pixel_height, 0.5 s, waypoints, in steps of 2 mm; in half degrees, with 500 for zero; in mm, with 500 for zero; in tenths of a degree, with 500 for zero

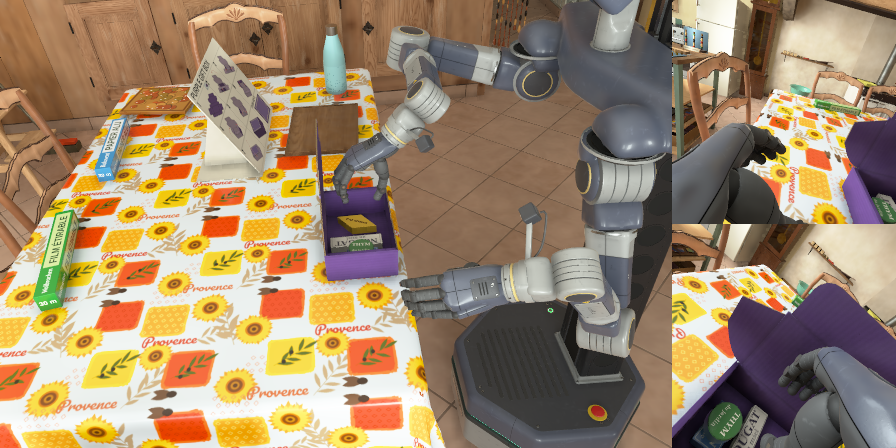R -1 665 925, -15 99 -3, -98 -15 -16, 53, tips 15 12 124, 21 81 125, 4 79 125, -13 80 122, -27 83 109. L 109 665 663, -47 58 67, 87 18 45, 82, tips 15 0 125, 21 -96 126, 4 -98 125, -12 -98 122, -28 -99 105. Base. Camera 1593, -5 62 78, 100 8 0

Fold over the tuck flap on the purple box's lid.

R338133529498512520489t501506500i500495500m500497500r500497500l500496500 L405264460448574524470t500487500i500517500m500517500r500518500l500515504 B500500500
